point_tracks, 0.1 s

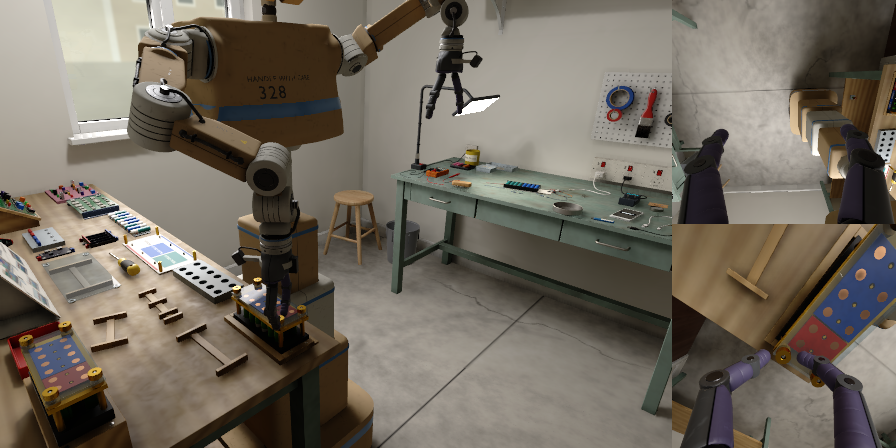R -112 184 843, 0 93 36, 20 -35 91, 30, tips 0 -24 146, 0 23 146. L 291 -300 1119, 0 93 37, -72 25 -65, 126, tips 0 75 146, 0 -74 147. Base. Camera 1371, 0 -93 -36
0: (276.1, 260.8, 0.799)
1: (275.1, 321.9, 0.820)
2: (283.1, 308.1, 0.866)
3: (0.000, -0.024, 0.146)
4: (0.000, 0.023, 0.146)
10: (448.8, 61.7, 1.075)
11: (428.6, 112.3, 1.072)
12: (458.7, 107.9, 1.167)
13: (0.000, 0.075, 0.146)
14: (0.000, -0.074, 0.147)
base: (0.000, 0.000, 0.000)

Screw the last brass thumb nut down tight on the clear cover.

0: (275.9, 260.6, 0.799)
1: (275.6, 321.3, 0.821)
2: (282.2, 308.5, 0.863)
3: (0.000, -0.022, 0.146)
4: (0.000, 0.021, 0.147)
10: (448.9, 61.7, 1.076)
11: (428.7, 112.3, 1.072)
12: (458.8, 107.9, 1.167)
base: (0.000, 0.000, 0.001)
